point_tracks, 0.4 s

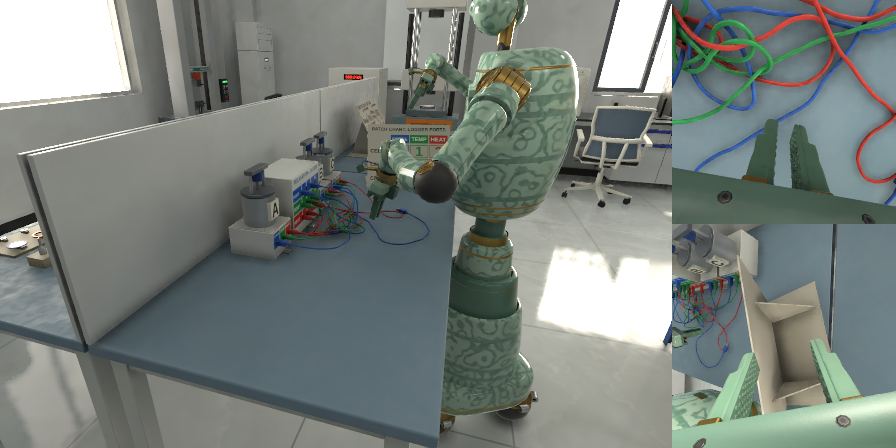R 336 -529 1683, -51 86 -8, 1 10 99, 50. L 122 -31 1213, -22 83 51, 53 -34 78, 14. Base. Camera 499, 1 -92 -40
0: (425.5, 79.3, 1.693)
1: (413.5, 98.5, 1.648)
2: (410.5, 105.2, 1.718)
10: (384.6, 179.3, 1.151)
11: (376.2, 211.5, 1.226)
12: (371.4, 214.9, 1.199)
base: (0.000, 0.000, 0.000)

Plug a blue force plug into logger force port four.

10: (395.7, 171.5, 1.182)
11: (387.7, 203.2, 1.259)
12: (382.1, 206.1, 1.234)
